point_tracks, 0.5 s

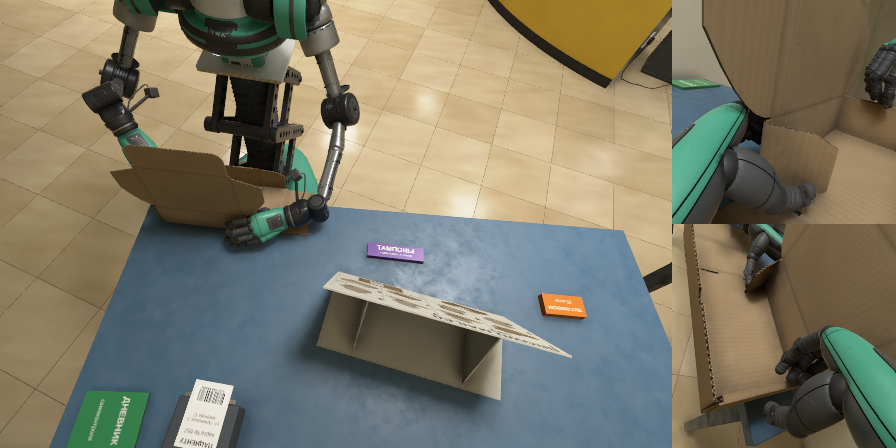R -459 -130 951, -4 54 84, 70 61 -37, 31, tips 16 23 124, 21 70 125, 4 68 123, -12 71 121, -28 73 109. L -263 -7 963, -82 3 57, 52 -39 76, 54, tips 24 -14 125, 22 -78 125, 4 -88 125, -13 -98 122, -28 -104 102. Base. Camera 1631, 4 -52 -85
0: (144.5, 141.3, 0.850)
1: (158.1, 169.1, 0.960)
2: (168.1, 179.8, 0.941)
3: (0.016, 0.023, 0.124)
4: (0.021, 0.070, 0.125)
5: (0.004, 0.068, 0.123)
6: (-0.012, 0.071, 0.121)
7: (-0.028, 0.073, 0.109)
10: (269.3, 218.6, 0.894)
11: (247.4, 215.3, 0.991)
12: (227.5, 225.8, 0.934)
13: (0.024, -0.014, 0.125)
14: (0.022, -0.078, 0.125)
15: (0.004, -0.088, 0.125)
16: (-0.013, -0.098, 0.122)
17: (-0.028, -0.104, 0.102)
base: (0.000, 0.000, 0.000)

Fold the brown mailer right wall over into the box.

0: (145.7, 146.1, 0.860)
1: (158.8, 171.3, 0.972)
2: (169.5, 183.2, 0.953)
3: (0.015, 0.023, 0.124)
5: (0.004, 0.076, 0.129)
7: (-0.027, 0.073, 0.109)
10: (268.9, 219.6, 0.901)
11: (247.3, 216.4, 0.998)
12: (227.6, 226.7, 0.942)
13: (0.014, -0.011, 0.125)
14: (0.022, -0.070, 0.124)
16: (-0.013, -0.099, 0.122)
